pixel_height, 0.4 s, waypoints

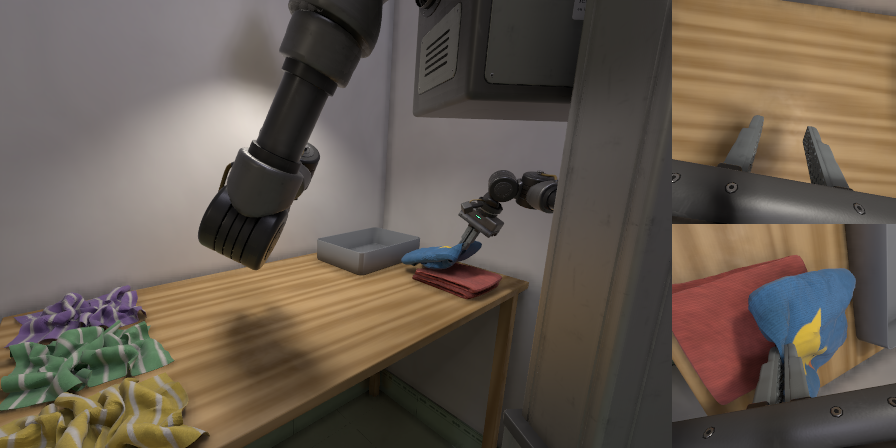R 395 262 970, -28 89 35, -55 -45 70, 4. L -164 167 799, -22 91 36, 86 0 51, 44. Base. Camera 391, 0 21 98, 100 -2 0

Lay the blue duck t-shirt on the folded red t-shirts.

R474258092515500511497 L267221224 B500500500
